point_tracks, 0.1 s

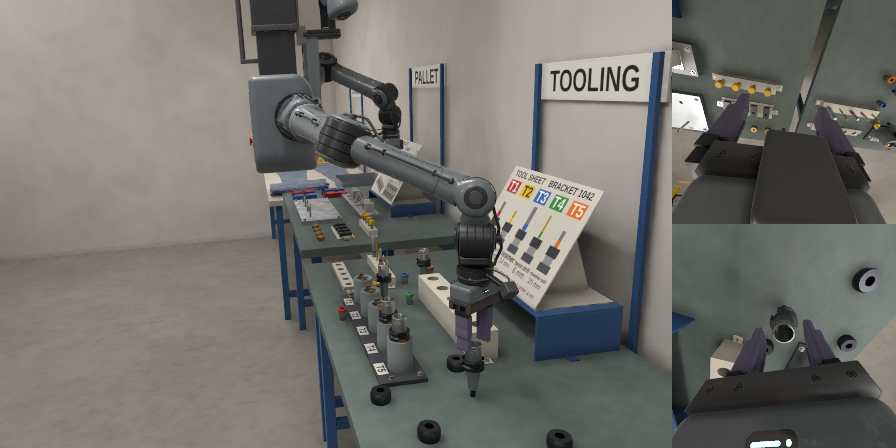R 273 228 1063, 5 97 25, -77 20 -61, 52. L 215 -209 2076, 5 97 25, 16 24 -96, 94. Base. Camera 1446, -5 -97 -25
0: (473.7, 281.1, 1.033)
1: (484.0, 332.3, 1.085)
2: (461.6, 344.3, 1.041)
10: (389.7, 137.7, 2.047)
11: (394.4, 171.0, 2.022)
12: (386.9, 166.9, 2.131)
base: (0.000, 0.000, 0.000)

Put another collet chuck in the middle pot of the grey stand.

0: (473.3, 289.6, 1.038)
1: (483.7, 340.2, 1.089)
2: (461.3, 352.5, 1.045)
10: (389.7, 137.6, 2.047)
11: (394.4, 171.0, 2.021)
12: (386.9, 166.9, 2.131)
